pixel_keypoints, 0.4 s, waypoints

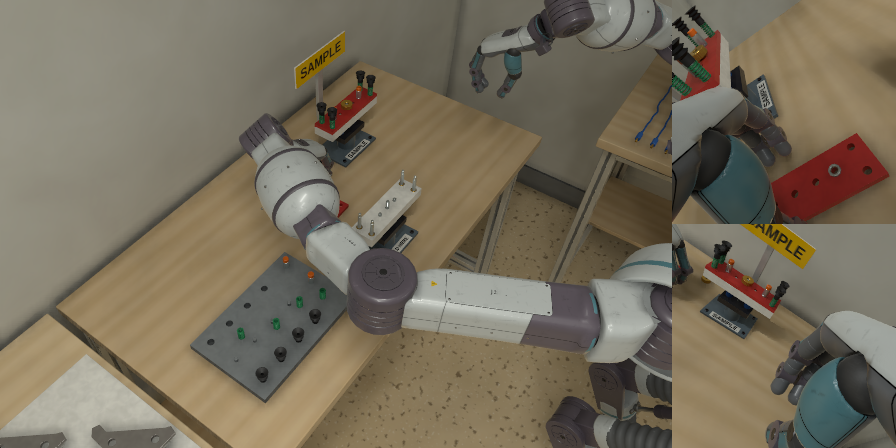R 365 -321 1463, 0 67 75, -80 -44 40, 28, tips 21 34 153, 34 82 155, 9 82 154. L -63 -93 1529, 1 66 75, -57 62 -54, 70, tips 21 -13 153, 34 -104 155, 9 -103 155. Camera 1123, 0 -66 -75

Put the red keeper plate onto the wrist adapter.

R664227500664301499644288501t500500500i500500500m500500500 L471397510461468508484434510t500500500i500500499m500500500
